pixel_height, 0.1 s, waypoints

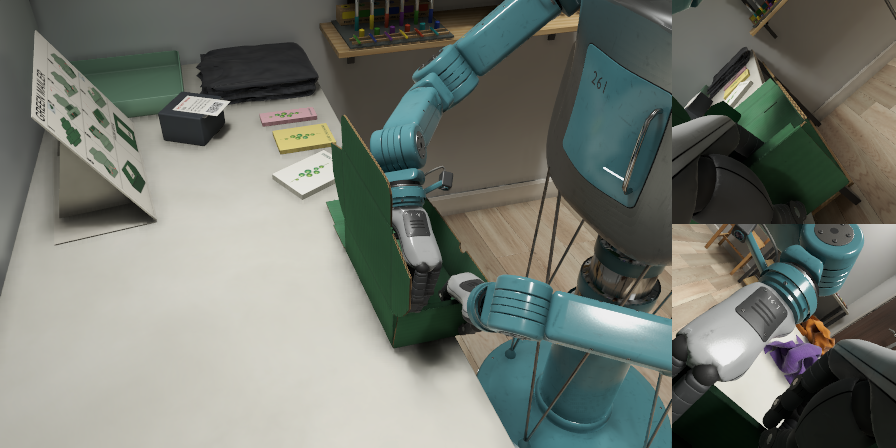R 105 624 603, -10 98 -20, 23 -17 -96, 0, tips 15 37 124, 21 53 126, 4 52 125. L 187 699 622, -5 99 14, 30 15 -94, 4, tips 16 -41 122, 22 -59 124, 4 -60 122. Base. Camera 722, -1 62 78, 100 1 0

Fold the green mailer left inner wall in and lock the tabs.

R411305086500500500501t500505500i500498500m500499500 L460326019500499500496t502484494i498515493m501510495 B500500500
